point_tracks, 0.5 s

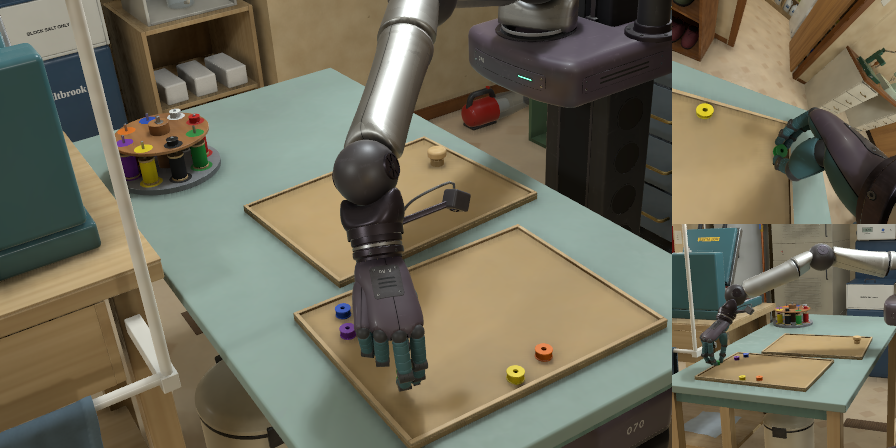R 83 171 1025, 10 85 51, 12 50 -86, 15, tips 15 30 124, 23 59 125, 7 61 125, -10 42 56, -22 41 51. Base. Camera 1501, -10 -86 -51
0: (399.5, 285.0, 0.964)
1: (402.7, 359.0, 1.040)
2: (408.2, 378.0, 1.010)
3: (0.015, 0.030, 0.124)
4: (0.023, 0.059, 0.125)
5: (0.007, 0.061, 0.125)
6: (-0.010, 0.042, 0.056)
7: (-0.022, 0.041, 0.051)
base: (0.000, 0.000, 0.000)

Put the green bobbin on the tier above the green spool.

0: (356.0, 183.9, 0.985)
1: (364.4, 266.8, 1.055)
2: (364.0, 276.3, 1.037)
3: (0.015, 0.039, 0.122)
4: (0.023, 0.054, 0.124)
5: (0.006, 0.059, 0.124)
6: (-0.010, 0.043, 0.056)
7: (-0.021, 0.041, 0.051)
